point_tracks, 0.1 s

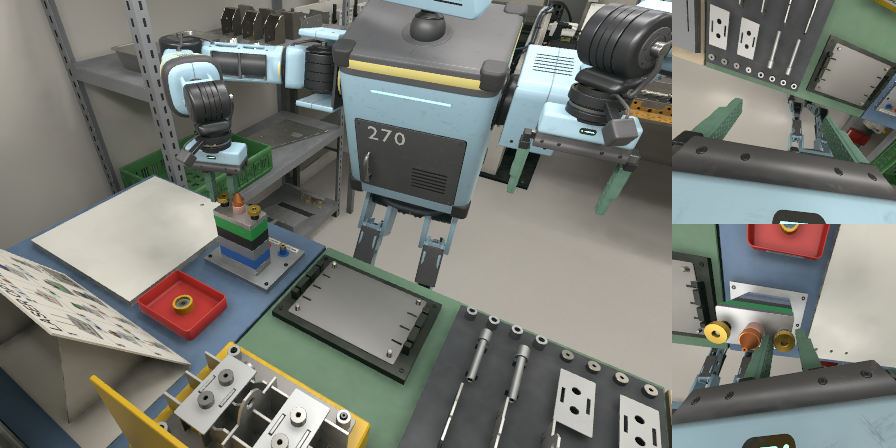R -241 -59 848, -3 79 61, -99 -12 10, 32. L 322 -44 577, -4 79 61, -91 -28 31, 110. Base. Camera 648, 3 -79 -61
0: (214.2, 144.5, 0.775)
1: (234.5, 196.9, 0.845)
2: (211.2, 194.2, 0.851)
10: (590.5, 113.9, 0.504)
11: (508.7, 181.8, 0.597)
12: (605.0, 204.6, 0.556)
base: (0.000, 0.000, 0.000)

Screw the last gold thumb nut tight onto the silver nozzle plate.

0: (214.1, 144.3, 0.775)
1: (235.2, 194.4, 0.852)
2: (210.2, 196.3, 0.843)
10: (590.5, 113.8, 0.504)
11: (508.8, 181.7, 0.597)
12: (605.1, 204.6, 0.556)
